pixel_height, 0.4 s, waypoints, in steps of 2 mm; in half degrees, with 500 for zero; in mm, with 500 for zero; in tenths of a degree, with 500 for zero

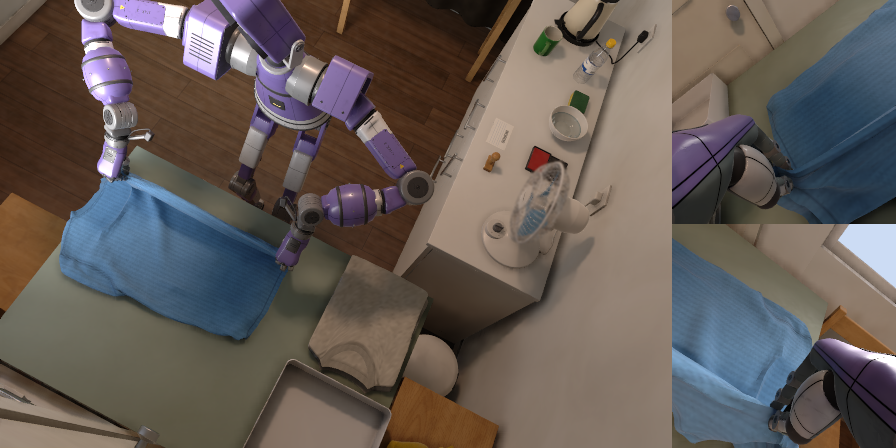R -388 1512 768, 6 99 12, -43 13 -89, 0, tips 16 32 124, 22 47 124, 4 46 125, -12 47 122. L 103 1536 550, 4 99 10, 43 -11 90, 0, tips 15 -48 121, 22 -58 126, 4 -55 125, -12 -49 121. Base. Camera 2426, 15 91 40, 99 -16 0

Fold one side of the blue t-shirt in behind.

R122176457t504535484i496480489m501490494r500500500 L284257445500500500500t504476487i497523490m501510495r500500500 B500500500
